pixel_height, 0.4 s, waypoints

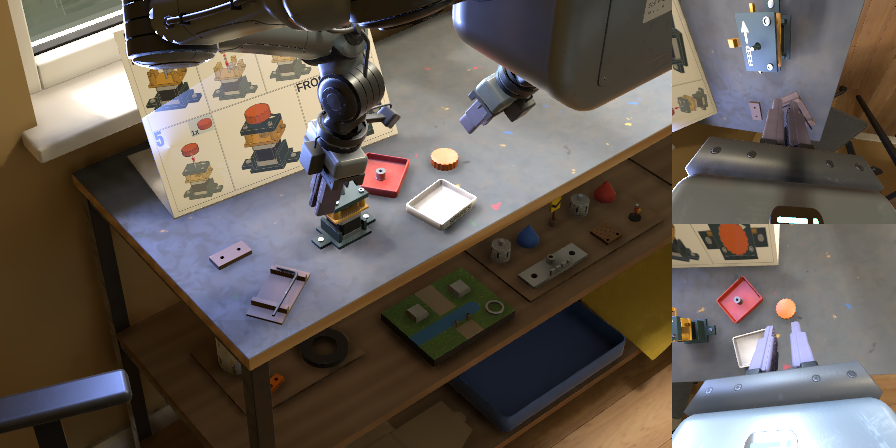R 198 1023 1424, -36 84 40, 74 0 67, 22. L -40 1028 1231, -21 98 7, 44 16 -88, 8. Base. Camera 1148, -1 66 76, 100 2 0

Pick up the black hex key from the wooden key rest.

R476118125 L305238104534427519501 B500500500
